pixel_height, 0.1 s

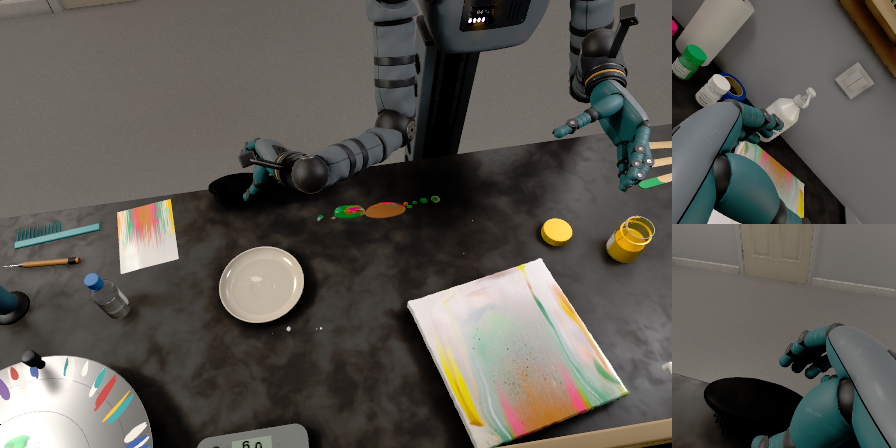R -213 787 648, -60 80 5, -12 -15 98, 71, tips 15 3 124, 21 88 125, 4 91 125, -12 92 122, -27 86 110. L 355 586 506, -69 12 -71, -72 -9 68, 96, tips 15 12 123, 21 -106 124, 4 -106 125, -13 -107 122, -28 -104 102. Camera 841, -4 83 56, 100 5 0

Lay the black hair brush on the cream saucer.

R246180039500500500490t500505500i500493500m500495500r500495500l500500499 L595152255500500500500
